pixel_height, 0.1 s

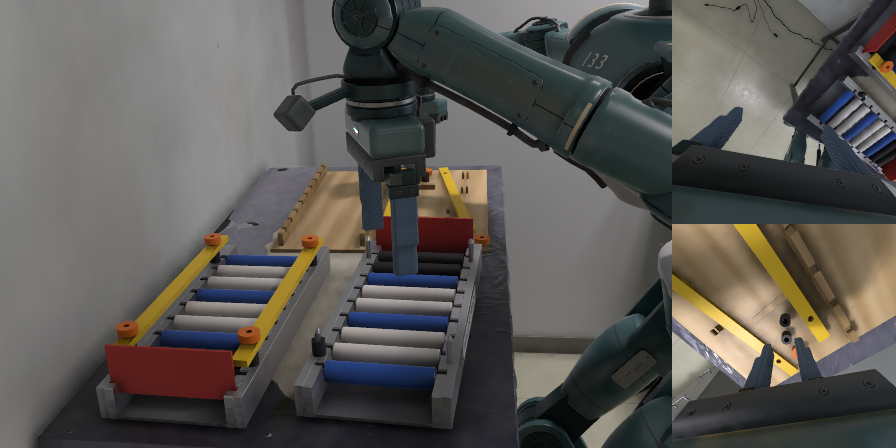R 171 504 1824, 1 100 0, -82 1 57, 30. L 32 280 715, 1 100 0, -20 0 98, 110. Base. Camera 590, -2 35 94, 100 6 0

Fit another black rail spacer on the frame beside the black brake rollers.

R423157066501499500500 L387237310 B500500500
